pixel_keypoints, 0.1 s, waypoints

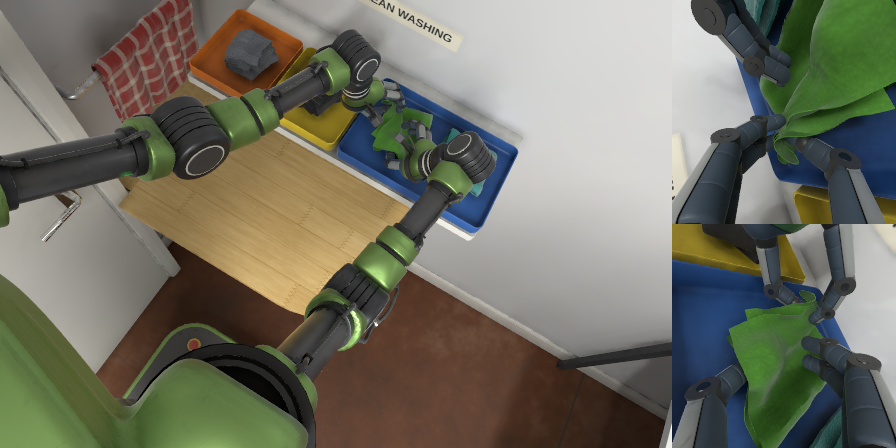R 146 -193 1074, -24 -54 81, 68 -69 -26, 38, tips 0 -28 146, 12 27 147, -12 27 147. L 132 -270 1090, 65 4 75, -69 43 58, 0, tips 0 6 142, 12 -7 145, -12 -7 145. Base. Camera 1284, 11 -36 -93

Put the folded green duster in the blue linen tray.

R584405497553388499572356497t500496500i500504500m500504500 L524305500t500491496i500507497m500507497 B500500500
